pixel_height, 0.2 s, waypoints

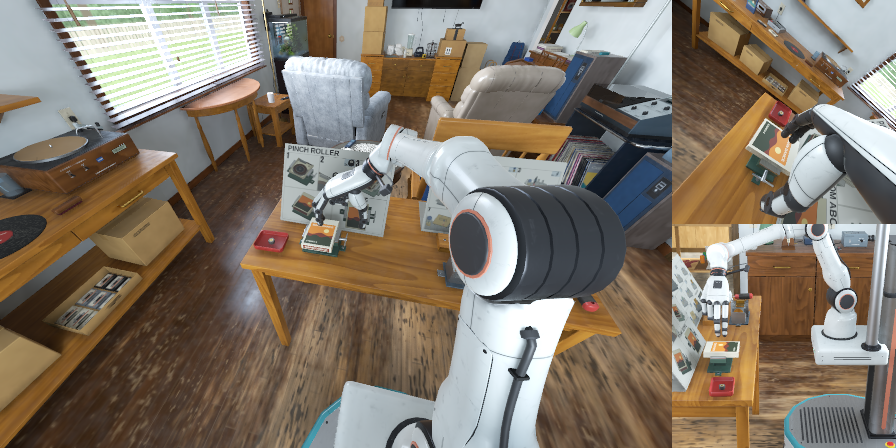R 18 514 558, 1 100 1, -98 0 21, 112, tips 21 0 176, 33 133 178, 8 134 179, -14 57 94, -30 55 84. Camera 658, 0 69 73, 100 0 0

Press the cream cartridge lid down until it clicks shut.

R343213188500500499501t500499500i501500500m501499499r500500500l500500500
